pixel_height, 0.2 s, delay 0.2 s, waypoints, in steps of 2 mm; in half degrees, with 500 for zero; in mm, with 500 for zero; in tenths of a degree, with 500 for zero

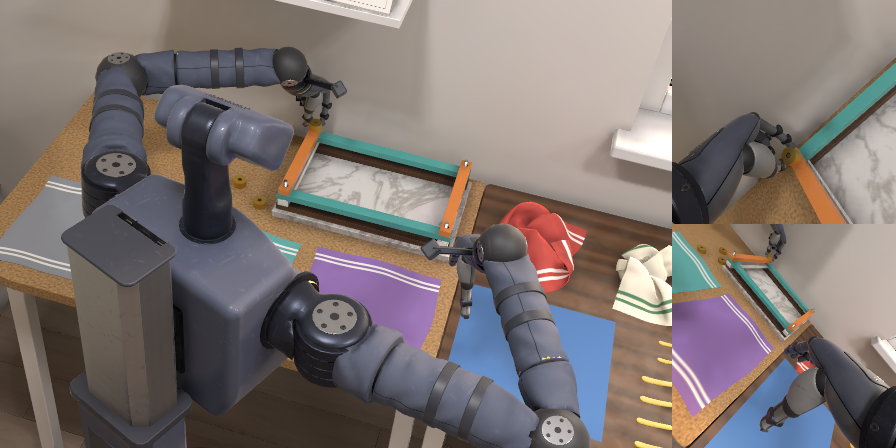R 309 1213 1144, 0 100 0, -4 0 100, 96, tips 15 -12 123, 21 106 124, 4 106 125, -13 107 122, -28 104 102. L 57 1275 1652, 0 100 1, -44 1 -90, 0, tips 1 -39 124, 27 -60 127, 7 -44 70, -10 -40 63, -21 -40 57. Base. Camera 2144, 5 69 72, 100 -8 0

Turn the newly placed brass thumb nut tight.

R460284466 L314121434500500500506t497508501i504500499m500500500l500500499 B501500500
